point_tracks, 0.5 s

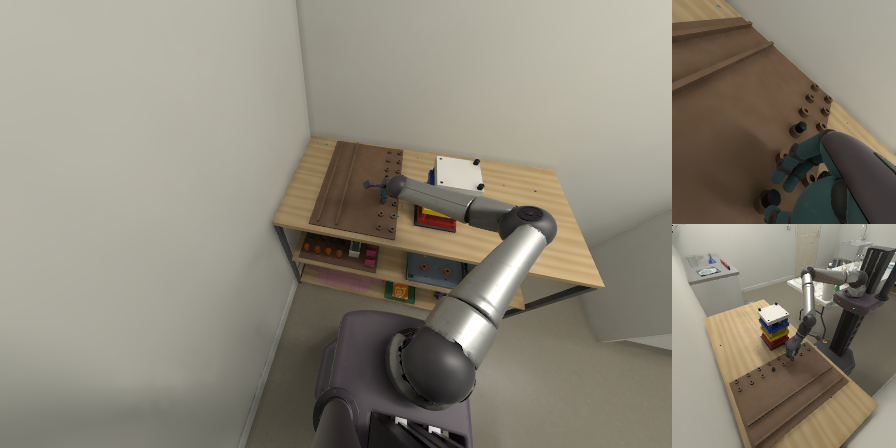R 209 -118 975, 1 50 86, 15 -86 50, 20, tips 15 29 124, 24 64 125, 6 64 125, -10 40 66, -22 39 59. Base. Camera 800, 0 -55 -84
0: (388.6, 177.1, 0.871)
1: (382.9, 199.6, 0.965)
2: (383.3, 192.2, 0.985)
3: (0.015, 0.029, 0.124)
4: (0.024, 0.064, 0.125)
5: (0.006, 0.064, 0.125)
6: (-0.010, 0.040, 0.066)
7: (-0.022, 0.039, 0.059)
base: (0.000, 0.000, 0.000)

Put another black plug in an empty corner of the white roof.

0: (387.9, 179.3, 0.882)
1: (382.4, 200.3, 0.978)
2: (382.7, 194.9, 0.993)
3: (0.015, 0.031, 0.124)
4: (0.024, 0.055, 0.125)
5: (0.006, 0.060, 0.125)
6: (-0.010, 0.040, 0.065)
